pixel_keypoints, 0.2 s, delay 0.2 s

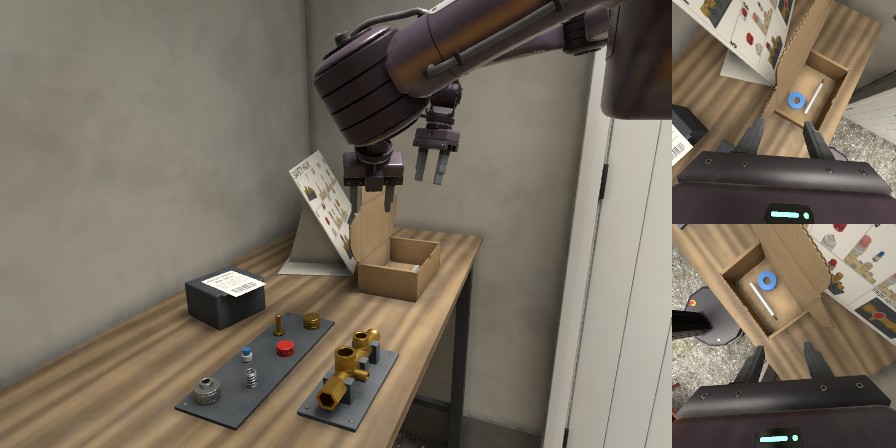R 233 -116 1124, -17 97 14, -55 -21 81, 55. L 71 -38 908, 2 69 73, 100 -2 -1, 56. Base. Camera 1276, -2 -96 -28

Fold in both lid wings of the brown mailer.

R570367536572438537551432533 L523408517538476517502477514 B500500500
